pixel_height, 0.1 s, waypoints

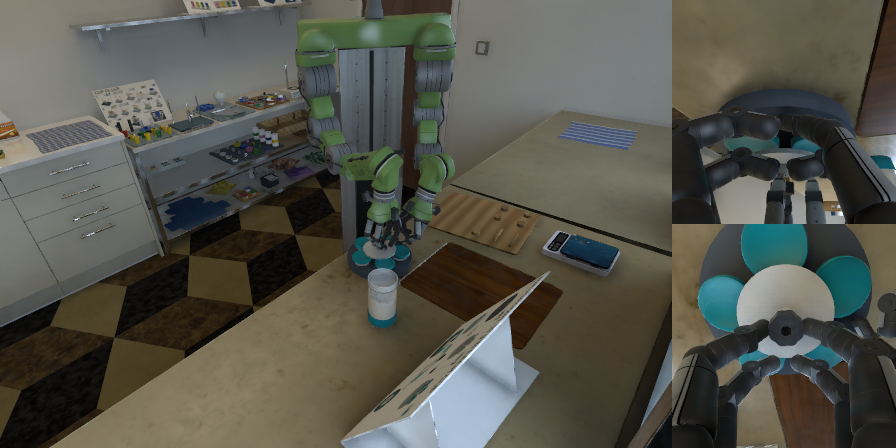R 110 679 953, 0 100 0, 79 0 61, 23, tips 18 -18 147, 18 22 147, -18 13 145, -18 -11 145. L 180 721 1011, -40 89 -22, 47 -1 -88, 0, tips 0 0 146, 18 -11 108, -18 -11 108, -18 11 108. Base. Camera 759, -2 54 84, 100 5 0

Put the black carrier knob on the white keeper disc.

R377242079500602500485t500507498i499489497m500499499r500501499 L402241036501498500500t501504503i500499501m500500500r500500500 B500501500
